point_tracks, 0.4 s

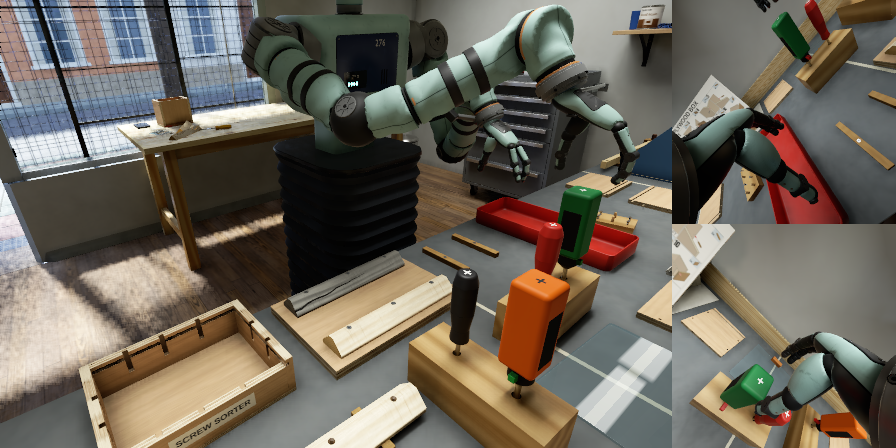R 368 -81 570, 8 89 45, 59 32 -74, 67, tips 13 -1 105, 18 80 105, 3 79 105. L 368 -116 883, 5 90 43, -58 -33 75, 81, tips 13 10 103, 18 -89 104, 3 -89 105. Base. Camera 1251, -5 -90 -43
0: (606.6, 80.7, 0.517)
1: (557.5, 161.5, 0.603)
2: (621.9, 174.4, 0.538)
3: (0.013, -0.001, 0.105)
4: (0.018, 0.080, 0.105)
5: (0.003, 0.079, 0.105)
10: (506.0, 117.3, 0.831)
11: (479.5, 166.6, 0.921)
12: (519.3, 176.9, 0.845)
13: (0.013, 0.010, 0.103)
14: (0.018, -0.089, 0.104)
15: (0.003, -0.089, 0.105)
base: (0.000, 0.000, 0.000)

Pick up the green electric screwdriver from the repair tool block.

0: (603.3, 86.1, 0.523)
1: (555.0, 165.2, 0.609)
2: (618.7, 178.5, 0.544)
4: (0.018, 0.079, 0.105)
10: (505.7, 117.2, 0.832)
11: (479.3, 166.5, 0.921)
12: (519.0, 176.7, 0.845)
